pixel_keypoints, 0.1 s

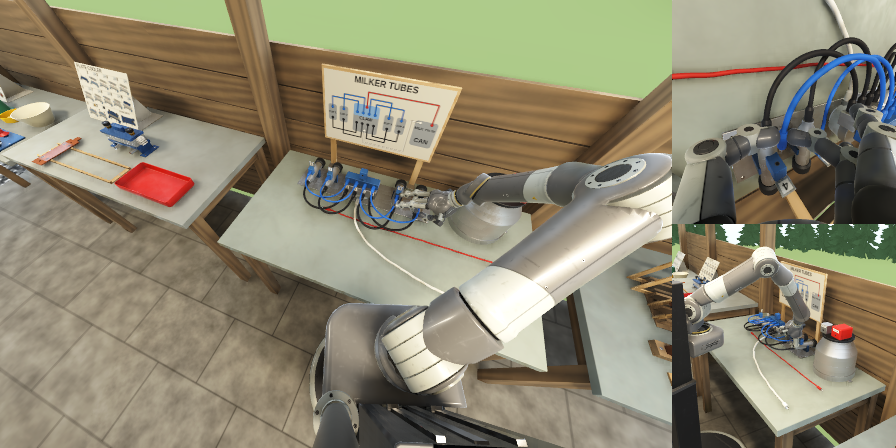R 342 -46 953, -44 22 87, -78 -57 -24, 6, tips 0 -17 157, 30 95 177, 0 13 159, -30 94 177. Base. Head 2 56. Camera 864, 0 -56 -83

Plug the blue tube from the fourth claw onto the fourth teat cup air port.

R600475516580481520578479523t500516491i500500500m500474483 B500500500 E500500
